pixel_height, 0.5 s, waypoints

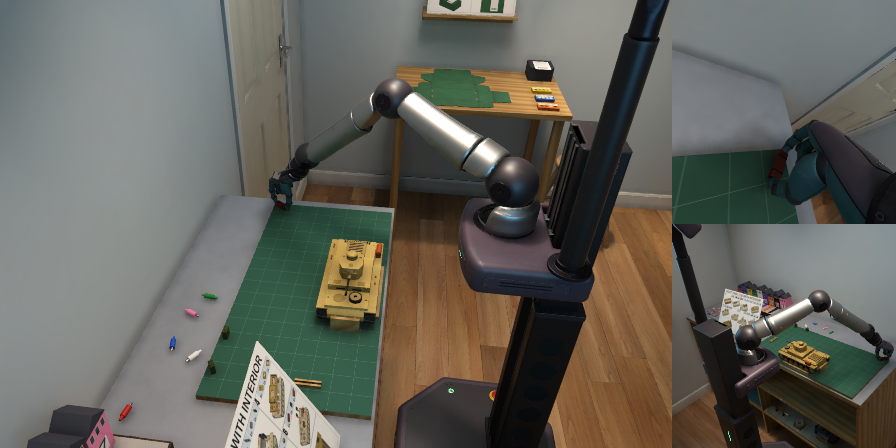R -171 977 1491, 0 100 0, -73 0 69, 24, tips 15 20 124, 16 74 125, 6 45 62, -10 43 56, -22 42 51. Base. Camera 1010, 0 58 82, 100 0 0

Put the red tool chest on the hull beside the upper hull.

R285177147500516500484t501516497i502484497m500499500r500500500l500500500 B500500500
